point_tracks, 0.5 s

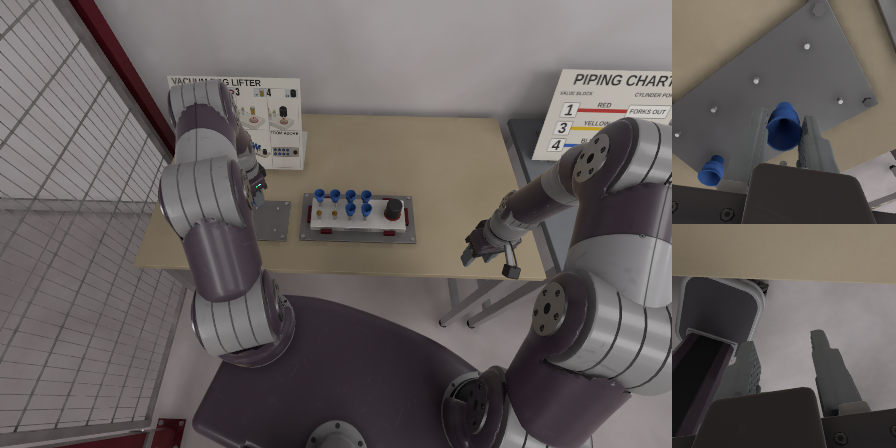R 348 84 780, 0 49 87, 98 -17 9, 44. L -240 -79 944, -1 50 87, 68 64 -36, 28. Base. Camera 893, 0 -49 -87
0: (496.5, 234.7, 0.675)
1: (462.9, 259.3, 0.777)
2: (487.0, 254.7, 0.783)
10: (245.9, 170.9, 0.840)
11: (260.0, 201.5, 0.935)
12: (250.6, 191.8, 0.952)
base: (0.000, 0.000, 0.000)

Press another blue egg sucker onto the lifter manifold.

0: (496.8, 234.8, 0.675)
1: (463.1, 259.4, 0.777)
2: (487.2, 254.8, 0.783)
10: (290.3, 171.7, 0.822)
11: (300.4, 202.7, 0.917)
12: (290.3, 193.1, 0.934)
